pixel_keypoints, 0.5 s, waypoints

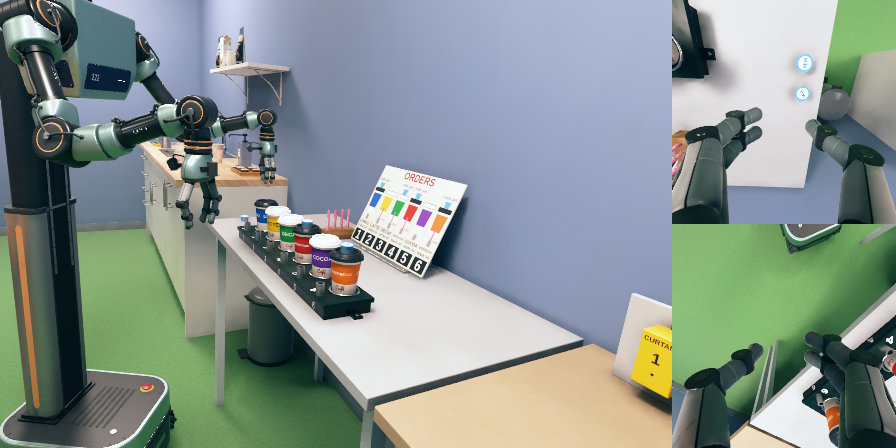R -310 -11 1007, -7 97 24, 35 -20 92, 45, tips 0 -32 146, 12 31 147, -12 31 147. L -280 -183 1779, -7 97 25, -46 -25 85, 48, tips 0 33 146, 12 -32 147, -12 -32 147. Base. Camera 459, 7 -97 -24

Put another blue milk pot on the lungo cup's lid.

R362412500352496497372487503t500500500i500500500m500500500 L425423536422463538427469533t500500500i500501500m500500500 B500500501
